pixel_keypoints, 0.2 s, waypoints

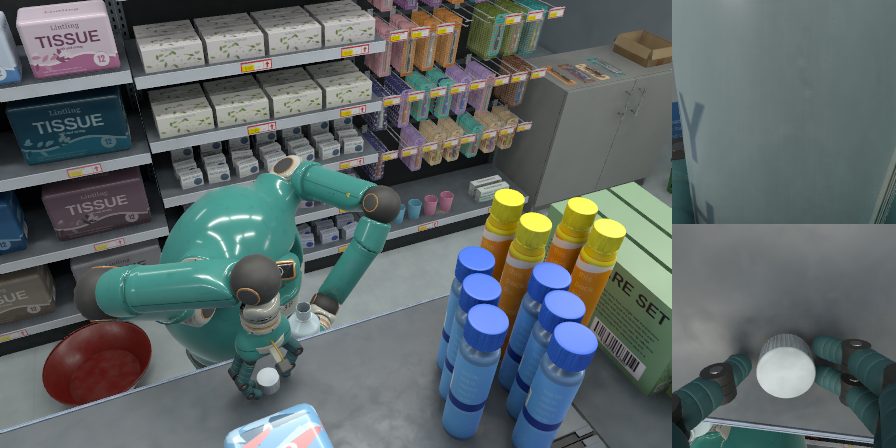R -112 259 928, 0 77 64, -83 35 -43, 42, tips 0 -31 146, 12 28 147, -12 28 147. L -80 348 1231, -22 60 -77, -97 -17 14, 13, tips 0 19 142, 12 -11 143, -12 -12 143. Camera 2078, 1 -77 -64

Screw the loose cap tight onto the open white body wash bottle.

R426660500445718498419739502t500506500i500494500m500495500 L477669499459729499467733500t500476488i500511497m500512496
